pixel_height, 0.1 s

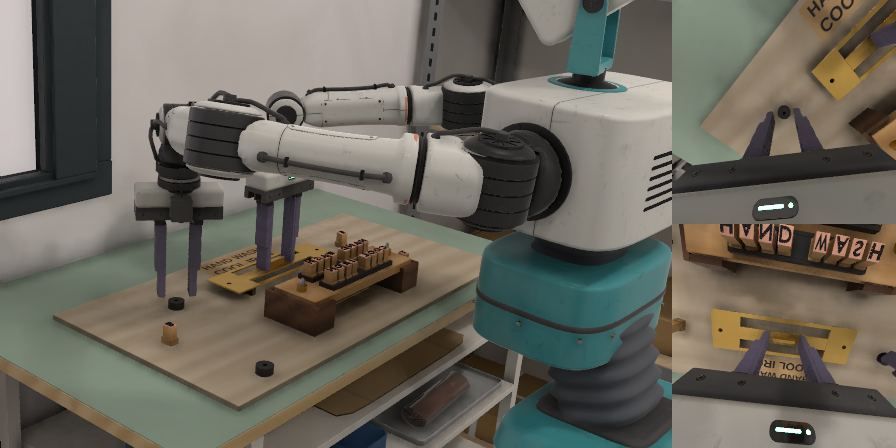R -59 576 1472, 0 100 0, -60 0 -80, 54. L -203 572 1307, 0 100 0, 96 0 26, 36. Base. Camera 615, 3 32 95, 100 -8 0

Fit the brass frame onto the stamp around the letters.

R275257040500500500476 B500500500
